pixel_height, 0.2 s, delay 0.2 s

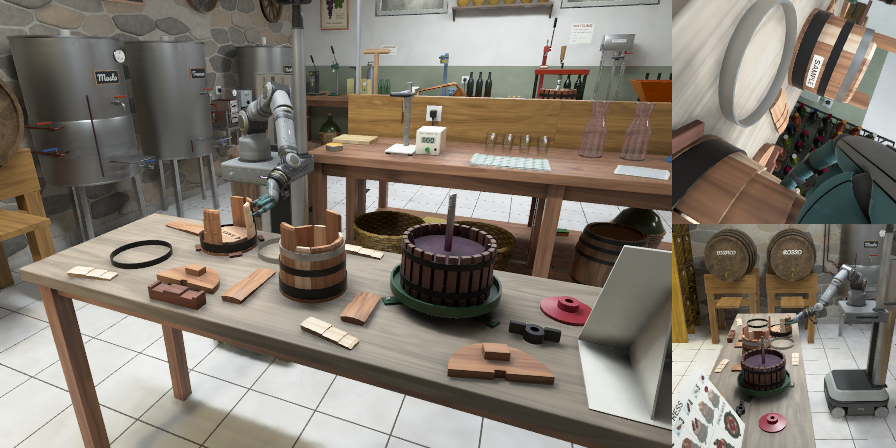R -251 421 1204, -79 47 -38, 44 1 -90, 37, tips 12 5 104, 12 71 105, 5 38 53. Base. Camera 514, 0 36 93, 100 0 0

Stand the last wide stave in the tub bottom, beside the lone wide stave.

R252210094500500500511t500493500i500509500m500499507 B500500500
